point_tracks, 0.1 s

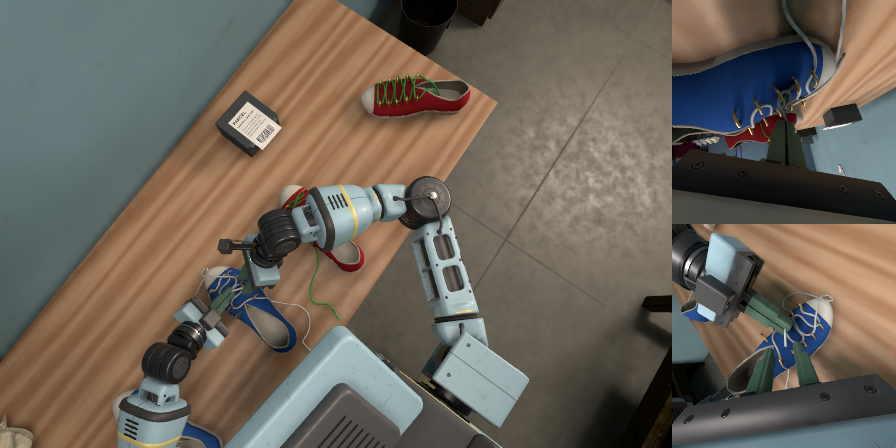R -203 132 1027, -45 56 70, -32 -83 46, 26. L -250 163 1058, 41 -54 74, -61 -76 -22, 1. Base. Camera 1175, 1 -19 -98
0: (262.9, 254.7, 0.943)
1: (247.1, 291.1, 1.016)
2: (242.5, 272.7, 1.037)
10: (194.1, 330.2, 0.969)
11: (223.9, 290.1, 1.056)
12: (229.9, 296.7, 1.060)
base: (0.000, 0.000, 0.000)

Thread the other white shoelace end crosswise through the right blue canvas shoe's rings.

0: (263.2, 250.5, 0.951)
1: (249.4, 289.3, 1.021)
2: (245.3, 271.6, 1.046)
10: (192.1, 324.2, 0.966)
11: (225.0, 287.8, 1.056)
12: (229.5, 294.8, 1.061)
